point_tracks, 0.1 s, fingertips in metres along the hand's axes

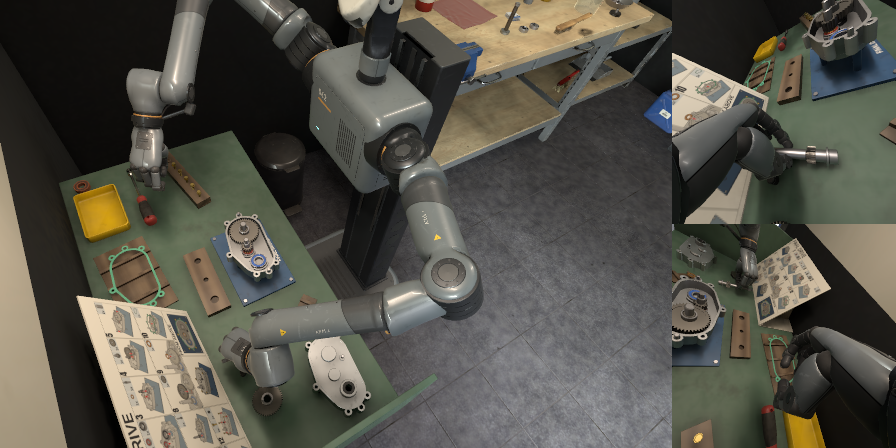R -427 -105 988, -11 57 82, -7 82 -57, 7, tips 17 30 108, 25 63 109, 6 44 75, -13 40 66. L -204 295 937, -4 52 86, 86 46 -24, 0, tips 13 -36 123, 24 -58 125, 6 -45 64, -13 -42 57. Base. Camera 1807, 10 -57 -82
0: (147.3, 144.6, 0.890)
1: (162.3, 176.0, 0.995)
2: (158.9, 184.2, 0.980)
3 thumb: (0.017, 0.030, 0.108)
4 index: (0.025, 0.063, 0.109)
5 middle: (0.006, 0.044, 0.075)
6 ring: (-0.013, 0.040, 0.066)
10: (238.6, 335.8, 0.834)
11: (250.6, 352.4, 0.935)
12: (243.7, 347.8, 0.939)
13 thumb: (0.013, -0.036, 0.123)
14 index: (0.024, -0.058, 0.125)
15 middle: (0.006, -0.045, 0.064)
16 ring: (-0.013, -0.042, 0.057)
base: (0.000, 0.000, 0.000)

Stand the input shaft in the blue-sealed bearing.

0: (147.4, 144.5, 0.890)
1: (162.3, 175.9, 0.996)
2: (158.9, 184.1, 0.980)
4 index: (0.026, 0.063, 0.109)
10: (239.5, 331.6, 0.837)
11: (250.5, 349.0, 0.937)
12: (242.8, 345.7, 0.940)
13 thumb: (0.023, -0.060, 0.113)
14 index: (0.023, -0.034, 0.113)
16 ring: (-0.013, -0.043, 0.057)
